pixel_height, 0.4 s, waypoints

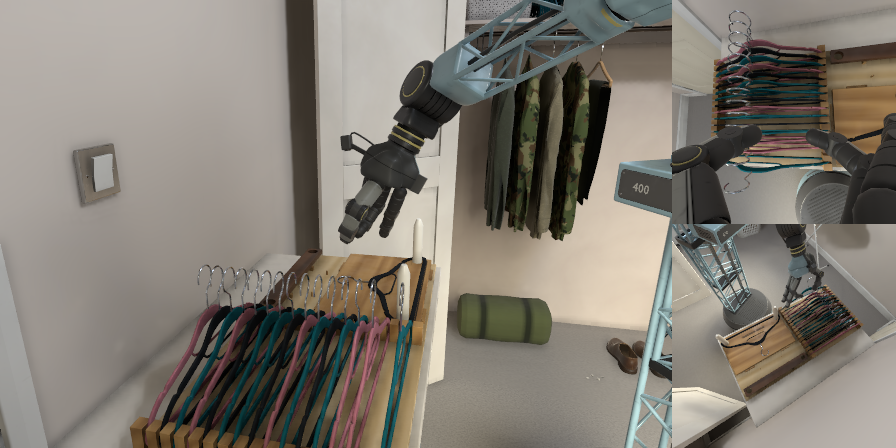R 27 273 816, -48 88 -3, 31 20 93, 55, tips 0 -40 163, 30 125 157, 0 38 165, -30 122 159. Base. Camera 541, 0 30 96, 100 1 0

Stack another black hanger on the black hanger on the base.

R355262255498497519499t500500500i500500501m500499500r500504496 B500500500
